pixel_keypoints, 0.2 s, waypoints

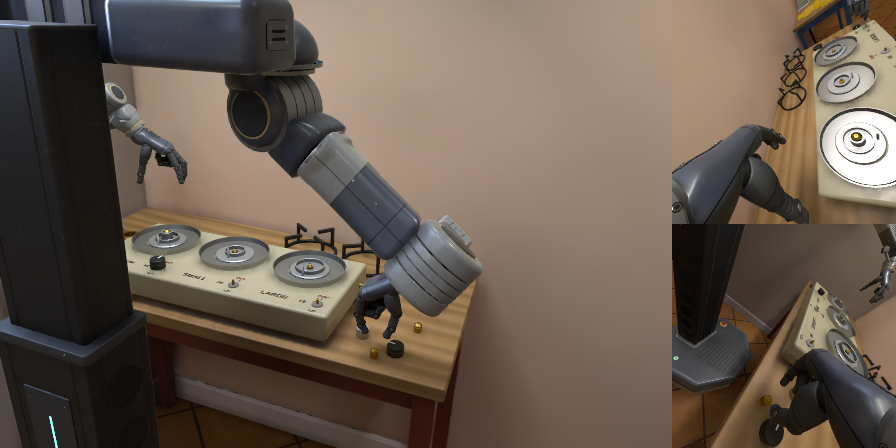R 79 209 1028, -3 93 37, -93 -16 32, 16, tips 15 25 124, 15 69 125, 6 43 74, -10 40 66, -21 39 60. L -474 -122 1421, -3 93 37, -99 3 -15, 93, tips 15 7 124, 24 -101 125, 6 -101 126, -10 -40 66, -21 -39 59. Base. Camera 637, 3 -93 -37

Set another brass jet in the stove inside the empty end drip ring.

R542584503546666505531661503t501506499i501494499m500500498r500501500l500500499 L321366500t500500500i500500500m500500500r500500500l500500499 B500500500
